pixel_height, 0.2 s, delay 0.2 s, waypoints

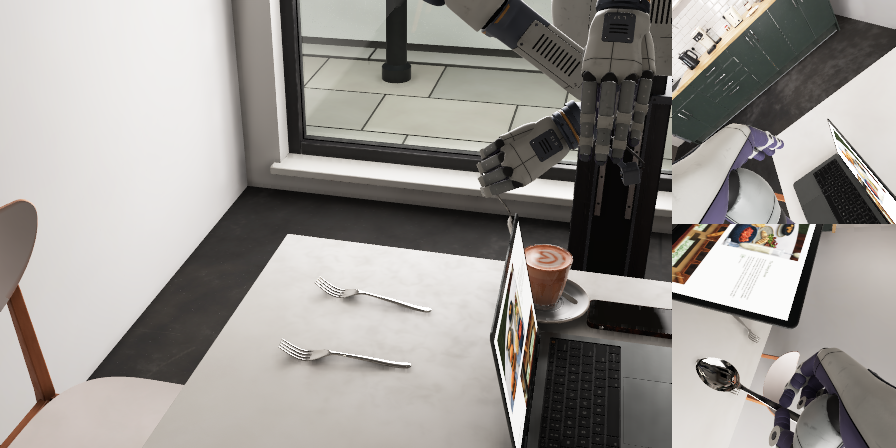R 201 638 1226, -62 63 47, -61 0 -79, 0, tips 18 35 106, 19 51 107, 7 43 68, -10 41 61, -22 40 56. L 289 450 1000, 0 100 0, 29 0 96, 96, tips 15 12 123, 21 -106 124, 4 -106 125, -13 -107 122, -28 -104 102. Camera 843, -2 49 87, 100 3 0

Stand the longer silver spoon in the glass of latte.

R512186199504490505500t500503499i500497499m500500499r500500499l500500500 L593130394
